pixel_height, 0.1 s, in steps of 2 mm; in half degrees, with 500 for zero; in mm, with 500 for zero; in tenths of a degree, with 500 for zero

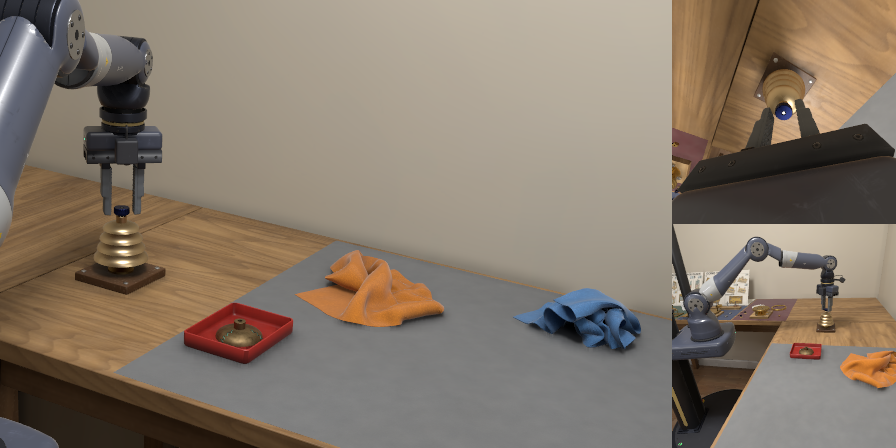R -291 483 1474, 0 100 -1, 94 0 34, 33. Base. Camera 1403, 2 31 95, 100 -8 0

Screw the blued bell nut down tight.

R121205460500445501500 B500500500
